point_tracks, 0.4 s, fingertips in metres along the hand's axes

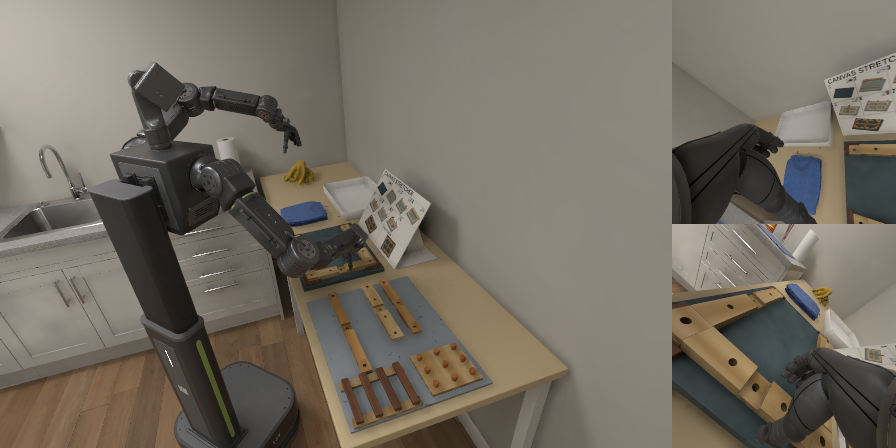R 46 154 1389, 9 87 49, -29 -45 85, 61, tips 13 2 105, 17 76 105, 4 76 106, -11 76 102, -23 76 91. L -178 -311 1438, 8 87 48, -50 45 -74, 81, tips 13 10 103, 18 -89 104, 3 -90 105, -11 -90 102, -24 -88 86. Base. Camera 1682, -8 -87 -48
0: (344.2, 236.2, 1.330)
1: (350.0, 267.8, 1.354)
2: (343.5, 256.7, 1.423)
3 thumb: (0.013, 0.002, 0.105)
4 index: (0.017, 0.076, 0.105)
5 middle: (0.004, 0.076, 0.106)
6 ring: (-0.011, 0.076, 0.102)
7 little: (-0.023, 0.076, 0.091)
10: (286.9, 116.5, 1.381)
11: (283.7, 150.2, 1.401)
12: (298.4, 143.0, 1.475)
13 thumb: (0.013, 0.010, 0.103)
14 index: (0.018, -0.089, 0.104)
15 middle: (0.003, -0.090, 0.105)
16 ring: (-0.011, -0.090, 0.102)
17 little: (-0.024, -0.088, 0.086)
base: (0.000, 0.000, 0.000)

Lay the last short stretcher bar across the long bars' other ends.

0: (349.6, 236.3, 1.276)
1: (352.4, 269.8, 1.299)
2: (351.5, 257.1, 1.370)
7 little: (-0.023, 0.078, 0.090)
10: (286.9, 116.5, 1.380)
11: (283.7, 150.3, 1.401)
12: (298.4, 143.0, 1.475)
base: (0.000, 0.000, 0.001)
